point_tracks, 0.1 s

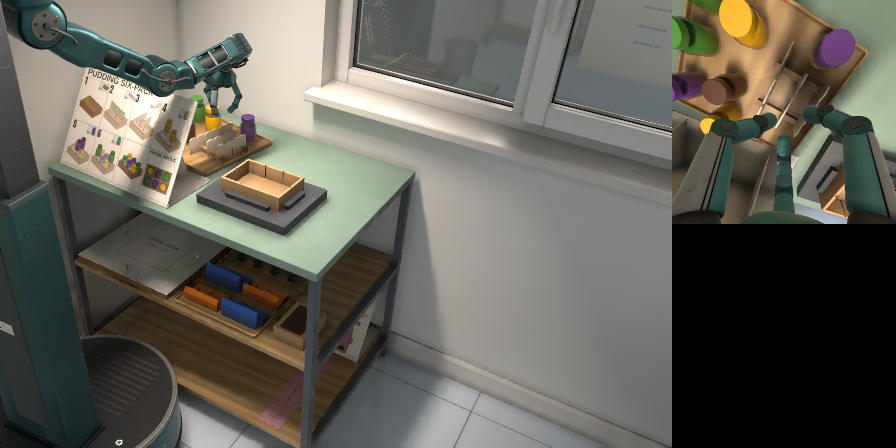R -358 -351 1990, -13 76 64, 75 50 -43, 33, tips 0 -19 152, 29 17 152, -18 10 152. Base. Camera 1795, 6 -83 -56
0: (218.7, 72.8, 1.913)
1: (212.2, 104.7, 2.001)
2: (223.8, 111.9, 1.979)
3: (0.000, -0.019, 0.152)
4: (0.029, 0.017, 0.152)
5: (-0.018, 0.010, 0.152)
base: (0.000, 0.000, 0.000)

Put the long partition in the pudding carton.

0: (209.1, 73.2, 1.942)
1: (206.3, 106.7, 2.026)
2: (216.3, 111.5, 2.006)
4: (0.019, 0.011, 0.152)
5: (-0.017, 0.009, 0.152)
base: (0.000, 0.000, 0.001)
